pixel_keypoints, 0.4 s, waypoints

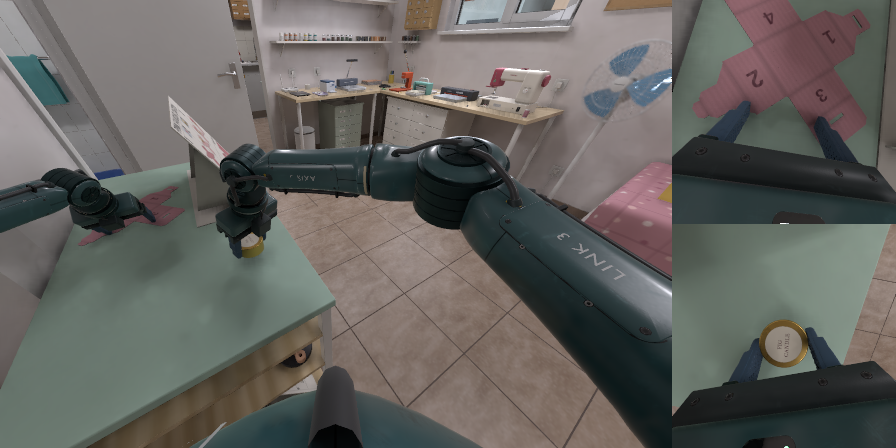R -196 44 511, -25 64 72, 55 -52 65, 58. L -569 0 618, -29 33 90, 85 -34 40, 90. Base. Head 0 39. Camera 405, 0 -78 -63

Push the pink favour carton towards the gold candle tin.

R412473500400541505426514495 L267466507317482507269502507 B500500500 E500500
